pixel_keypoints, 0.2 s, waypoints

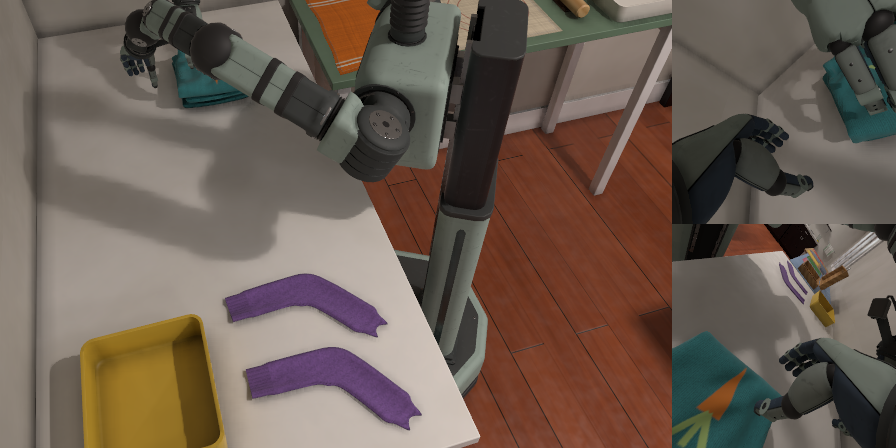R -317 -397 1462, 0 65 76, 17 75 -64, 55, tips 13 5 105, 18 73 105, 3 73 105, -11 74 102. L -430 -337 1409, 1 64 77, 64 59 -49, 55, tips 13 -6 105, 18 -73 105, 3 -73 105, -11 -73 102. Base. Camera 1001, 0 -64 -76

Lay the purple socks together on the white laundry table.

R357179499365235499366262499t500500500i500500500m500500500r500500500 L298209499320291498303266501t500500500i500500500m500500500 B473526565
